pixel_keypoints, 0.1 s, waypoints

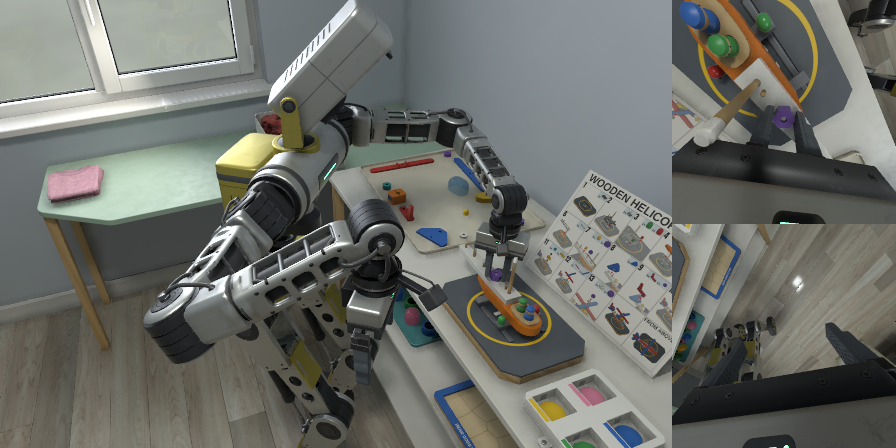R 58 178 757, 4 82 57, -34 54 -77, 110. L 384 119 1228, 4 83 56, -86 -26 44, 28. Base. Camera 917, -4 -82 -57

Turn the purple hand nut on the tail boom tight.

R539587500 L665511500651568500666576501 B500500500
